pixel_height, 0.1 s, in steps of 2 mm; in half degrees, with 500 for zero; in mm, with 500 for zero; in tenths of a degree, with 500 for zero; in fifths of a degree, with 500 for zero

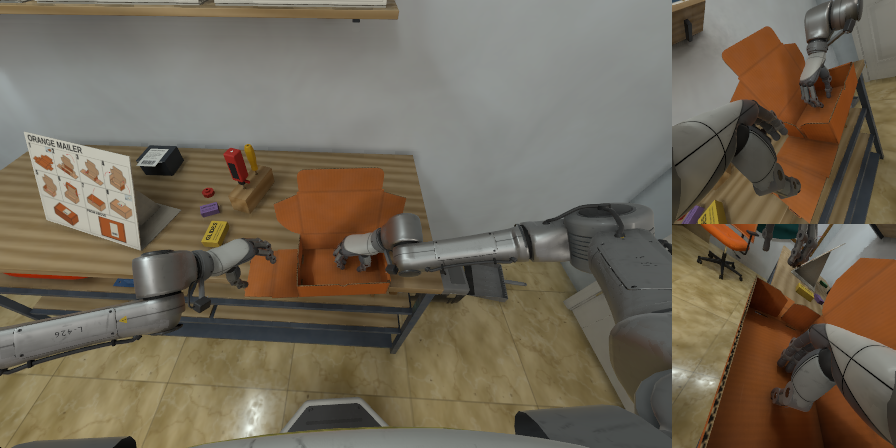R 47 685 409, -5 100 2, -95 -5 31, 34, tips 15 26 134, 25 76 135, 6 76 135, -12 76 131. L -200 590 337, 19 97 15, -62 24 -75, 71, tips 11 -7 134, 25 -95 136, 7 -94 136, -11 -95 131. Base. Head -3 50. Camera 1505, 0 76 64, 100 0 0

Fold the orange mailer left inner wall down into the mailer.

R351268403500500502502t500498501m500500500 L255271456498494495500t500500501i500500500m500501500r500500500 B500500500 E499500
